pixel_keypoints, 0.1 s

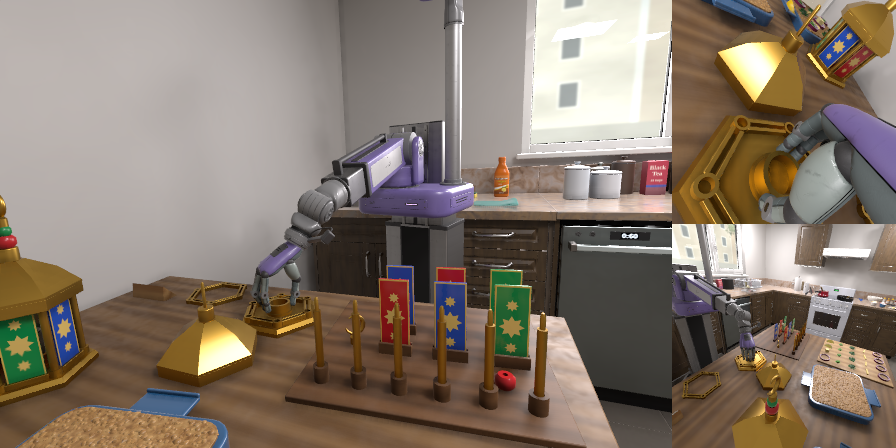R -127 176 798, 6 98 19, -88 14 -45, 43, tips 14 17 122, 21 75 123, 4 76 123, -12 69 119, -28 72 108. Base. Camera 1200, -6 -98 -19

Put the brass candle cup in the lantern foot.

R438539500453612496432620504t499500500i500499500m500499500r500500500l500500500
